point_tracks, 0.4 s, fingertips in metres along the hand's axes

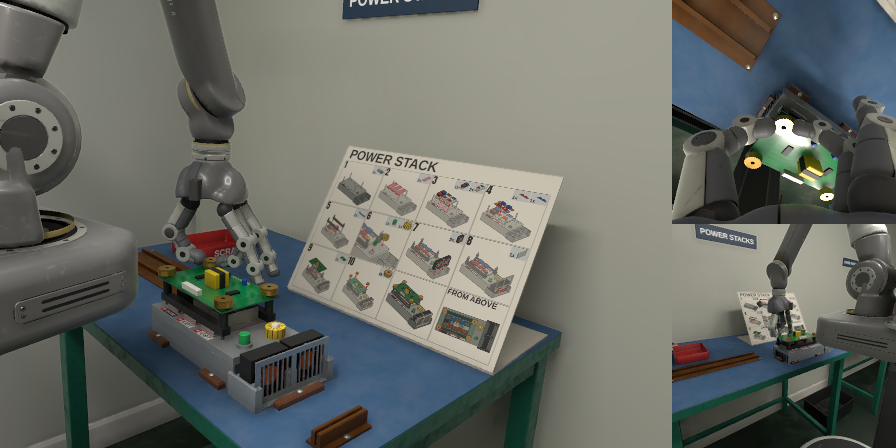R -209 68 899, -6 97 23, 97 11 -19, 18, tips 0 -22 158, 30 98 175, 0 19 160, -30 95 176. Base. Camera 391, 6 -97 -24
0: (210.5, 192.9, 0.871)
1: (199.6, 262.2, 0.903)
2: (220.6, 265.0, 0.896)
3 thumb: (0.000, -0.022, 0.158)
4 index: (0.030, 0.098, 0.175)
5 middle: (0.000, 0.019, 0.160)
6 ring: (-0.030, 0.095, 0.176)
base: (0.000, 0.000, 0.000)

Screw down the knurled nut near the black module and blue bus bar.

0: (210.6, 192.5, 0.871)
1: (196.3, 261.3, 0.904)
2: (223.9, 265.0, 0.894)
3 thumb: (0.000, -0.027, 0.157)
4 index: (0.030, 0.112, 0.166)
5 middle: (0.000, 0.025, 0.160)
6 ring: (-0.030, 0.111, 0.168)
